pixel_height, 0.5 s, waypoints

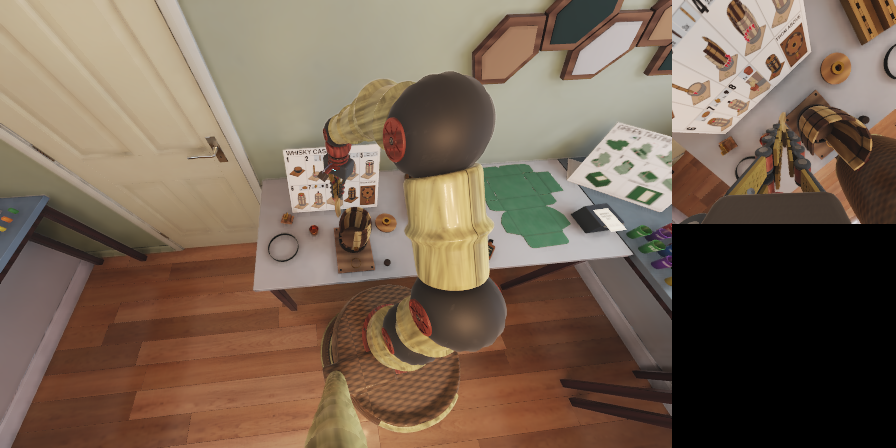R 11 691 532, 1 100 0, 82 -1 -58, 6. Base. Camera 945, 0 87 49, 100 0 0

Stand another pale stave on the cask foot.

R332210249499449501494 B500500500
